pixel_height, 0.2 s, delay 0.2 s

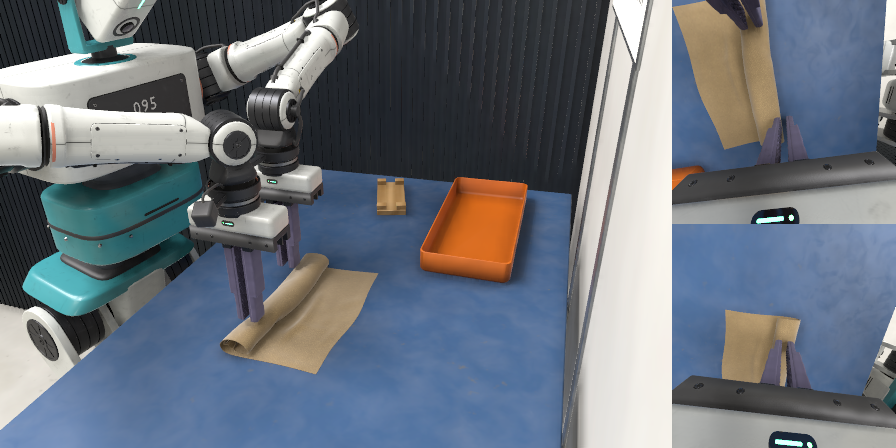R -147 471 661, -1 100 0, -92 0 39, 10. L -105 480 819, 0 100 1, -92 0 39, 10. Base. Camera 515, -2 45 89, 100 5 0

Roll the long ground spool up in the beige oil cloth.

R247313036500500500501 L297259035500500500500 B500500500
